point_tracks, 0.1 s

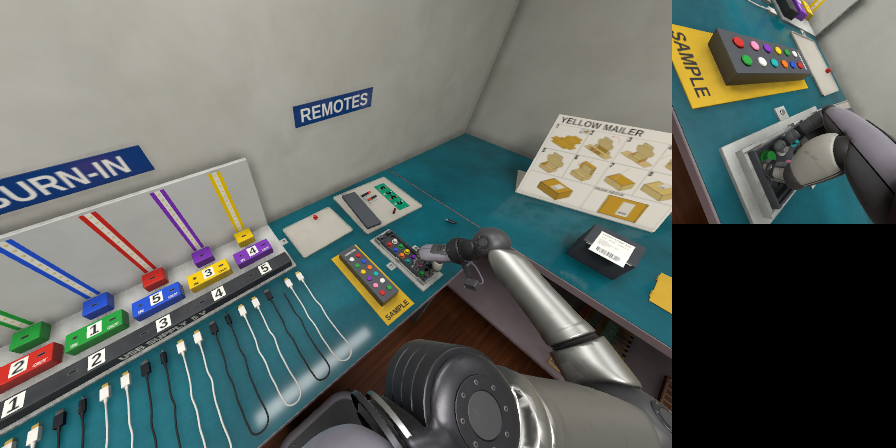R 246 134 640, 0 68 73, -86 -38 36, 6, tips 13 26 104, 13 52 105, 5 37 58, -8 35 51. Base. Head -36 47. Camera 592, 0 -68 -73
0: (434.6, 244.0, 0.553)
1: (425.8, 271.9, 0.636)
2: (416.6, 267.8, 0.645)
3: (0.013, 0.026, 0.104)
4: (0.013, 0.052, 0.105)
5: (0.005, 0.037, 0.058)
6: (-0.008, 0.035, 0.051)
base: (0.000, 0.000, 0.000)
head: (-0.630, 0.817)

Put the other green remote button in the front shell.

0: (434.8, 242.3, 0.550)
1: (426.9, 271.0, 0.632)
2: (415.8, 266.0, 0.643)
3: (0.013, 0.022, 0.104)
4: (0.012, 0.056, 0.106)
